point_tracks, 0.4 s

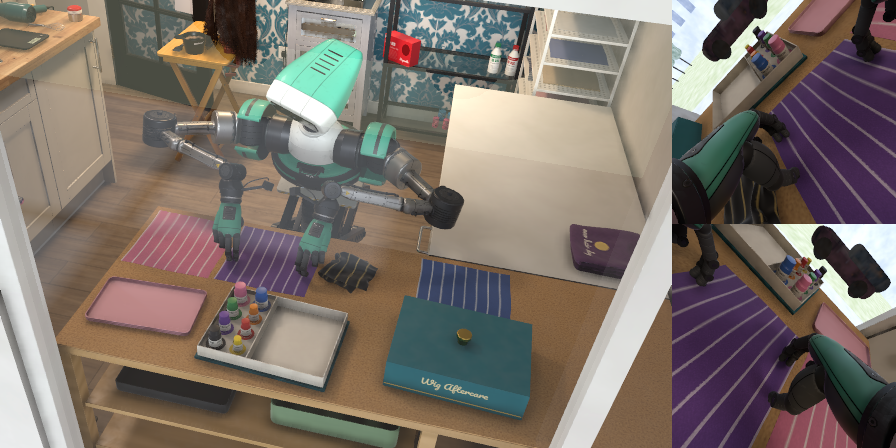R -287 72 1856, -5 78 62, -4 62 -78, 50, tips 15 14 124, 23 79 125, 6 79 126, -10 40 66, -21 39 60. L -77 112 1826, -6 77 63, 38 -57 73, 50, tips 15 -15 124, 24 -79 125, 6 -79 126, -10 -40 66, -21 -39 59. Base. Camera 1993, 7 -80 -59
0: (232.3, 215.2, 1.781)
1: (236.1, 240.5, 1.883)
2: (232.1, 256.6, 1.828)
3: (0.015, 0.014, 0.124)
4: (0.023, 0.079, 0.125)
5: (0.006, 0.079, 0.126)
6: (-0.010, 0.040, 0.066)
7: (-0.021, 0.039, 0.060)
10: (308.6, 230.3, 1.750)
11: (312.4, 255.6, 1.851)
12: (302.1, 270.9, 1.800)
13: (0.015, -0.015, 0.124)
14: (0.024, -0.079, 0.125)
15: (0.006, -0.079, 0.126)
16: (-0.010, -0.040, 0.066)
17: (-0.021, -0.039, 0.059)
base: (0.000, 0.000, 0.000)

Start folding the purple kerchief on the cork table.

0: (232.2, 216.5, 1.783)
1: (236.0, 241.7, 1.885)
2: (232.1, 257.9, 1.830)
4: (0.023, 0.080, 0.125)
10: (308.5, 231.6, 1.752)
11: (312.3, 256.8, 1.853)
12: (302.0, 272.1, 1.802)
13: (0.015, -0.014, 0.124)
15: (0.006, -0.080, 0.125)
16: (-0.010, -0.041, 0.066)
17: (-0.022, -0.039, 0.060)
